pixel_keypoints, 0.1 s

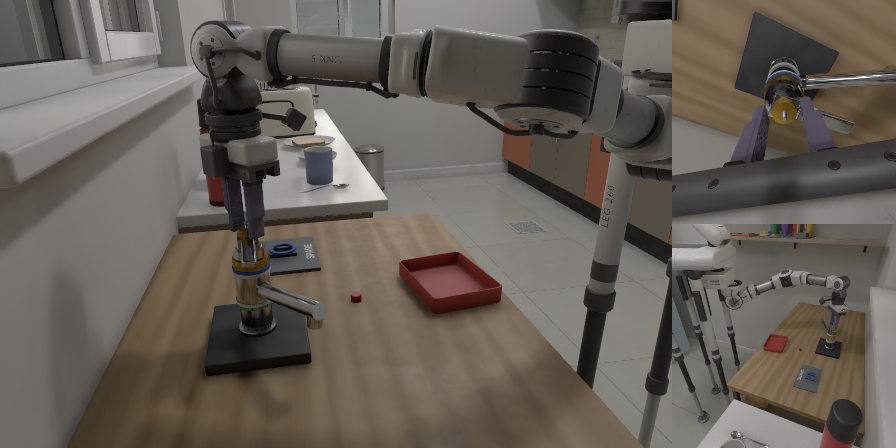R -121 2 682, 5 94 35, 69 22 -69, 34. Base. Camera 413, -5 -93 -35

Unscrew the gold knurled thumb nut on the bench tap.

R399368499408491508411511490 B500500500
